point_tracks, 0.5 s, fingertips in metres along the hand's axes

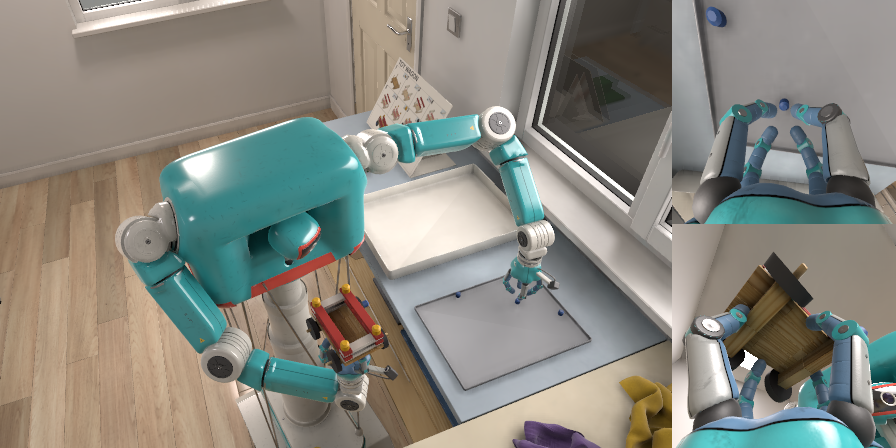R 22 212 1006, -7 -73 -68, -48 -57 67, 93, tips 0 -53 123, 39 0 123, 0 53 123, -41 0 124. L 511 185 1441, 7 73 68, -22 68 -70, 25, tips 0 19 123, 19 0 123, 0 -20 123, -19 0 123. Base. Camera 1203, -6 -73 -68
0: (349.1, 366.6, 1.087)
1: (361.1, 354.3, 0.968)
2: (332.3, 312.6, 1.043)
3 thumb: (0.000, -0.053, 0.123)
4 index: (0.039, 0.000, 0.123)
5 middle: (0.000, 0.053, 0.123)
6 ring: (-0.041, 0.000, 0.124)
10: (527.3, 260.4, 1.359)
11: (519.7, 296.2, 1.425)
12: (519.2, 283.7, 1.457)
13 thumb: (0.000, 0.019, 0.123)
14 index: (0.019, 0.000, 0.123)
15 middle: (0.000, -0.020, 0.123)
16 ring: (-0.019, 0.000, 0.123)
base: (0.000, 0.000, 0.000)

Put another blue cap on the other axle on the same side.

0: (349.0, 366.5, 1.086)
1: (359.0, 351.3, 0.972)
2: (334.0, 314.9, 1.038)
3 thumb: (0.000, -0.012, 0.114)
4 index: (-0.010, 0.004, 0.094)
5 middle: (0.000, -0.002, 0.103)
6 ring: (0.008, 0.004, 0.094)
10: (527.0, 260.2, 1.359)
11: (519.4, 296.1, 1.425)
12: (518.9, 283.5, 1.457)
15 middle: (0.000, -0.019, 0.123)
